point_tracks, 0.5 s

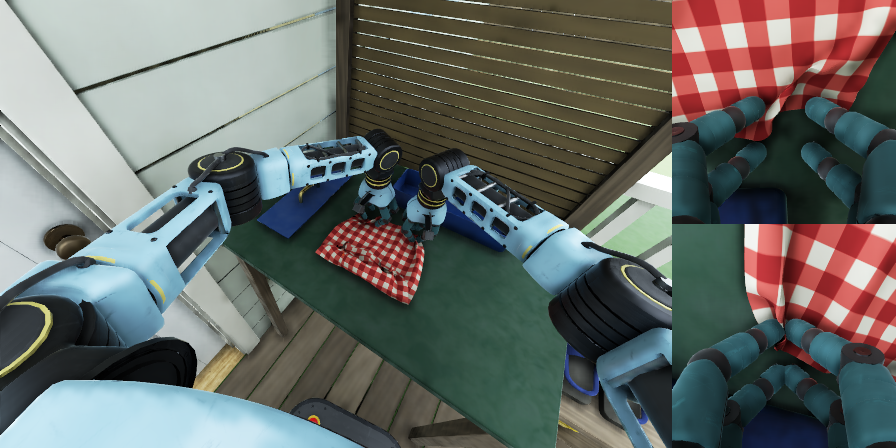R 207 21 669, 2 55 83, -98 -13 11, 0, tips 19 -7 133, 19 8 133, -19 5 132, -19 -4 132. L 107 -25 711, 7 57 82, -79 -47 40, 26, tips 18 22 130, 19 -20 130, -19 -21 130, -19 21 130. Base. Head 23 50. Camera 1364, 0 -64 -76
0: (427.7, 202.2, 0.569)
1: (418.9, 231.5, 0.668)
2: (411.1, 230.5, 0.670)
3: (0.019, -0.007, 0.133)
4: (0.019, 0.008, 0.133)
5: (-0.019, 0.005, 0.132)
6: (-0.019, -0.004, 0.132)
10: (376.5, 183.8, 0.613)
11: (367.0, 210.3, 0.720)
12: (381.0, 217.9, 0.702)
13: (0.018, 0.022, 0.130)
14: (0.019, -0.020, 0.130)
15: (-0.019, -0.021, 0.130)
16: (-0.019, 0.021, 0.130)
base: (0.000, 0.000, 0.000)
head: (0.399, 0.868)

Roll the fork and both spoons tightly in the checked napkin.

0: (427.5, 202.6, 0.570)
1: (418.8, 231.8, 0.669)
2: (410.9, 230.7, 0.671)
3: (0.019, 0.020, 0.117)
4: (0.019, -0.028, 0.109)
5: (-0.019, -0.028, 0.109)
6: (-0.019, 0.029, 0.108)
10: (375.5, 183.9, 0.615)
11: (370.0, 212.3, 0.717)
12: (376.1, 215.6, 0.709)
13: (0.018, 0.012, 0.130)
14: (0.019, -0.010, 0.129)
15: (-0.019, -0.010, 0.129)
16: (-0.019, 0.011, 0.129)
head: (0.397, 0.869)
